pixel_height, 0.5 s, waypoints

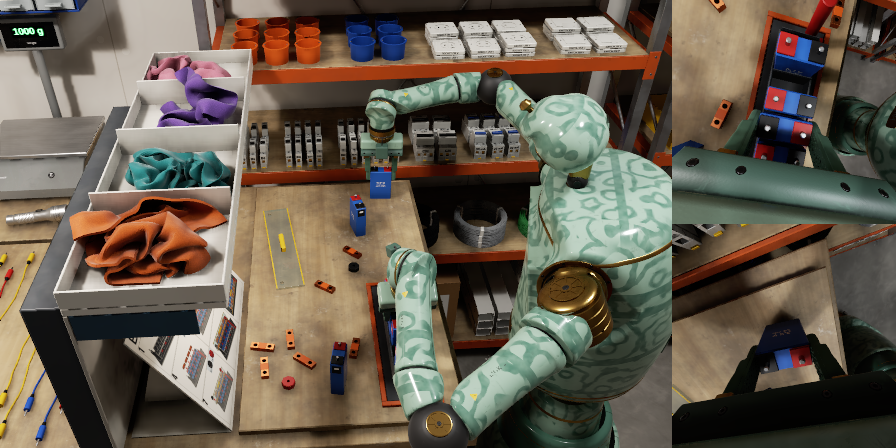R 108 985 1502, 1 100 0, 100 -1 -4, 58. L 124 967 949, 0 92 40, 100 -2 5, 58. Base. Camera 1077, -1 61 79, 100 2 0

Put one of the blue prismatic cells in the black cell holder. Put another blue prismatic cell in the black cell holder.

R380174091500500500489 L403316101500500502489 B500500500
